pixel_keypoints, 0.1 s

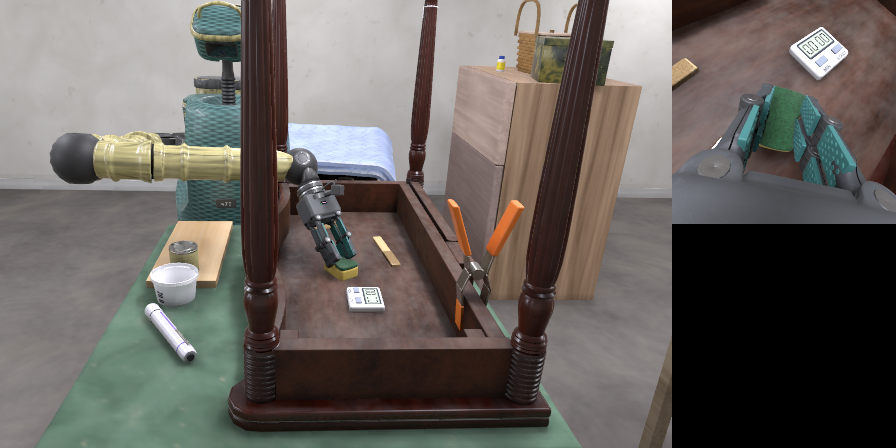R 7 67 1226, 41 87 -27, -80 19 -57, 32. Camera 1457, 4 -93 -36

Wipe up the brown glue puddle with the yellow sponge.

R481475500509540498495547503
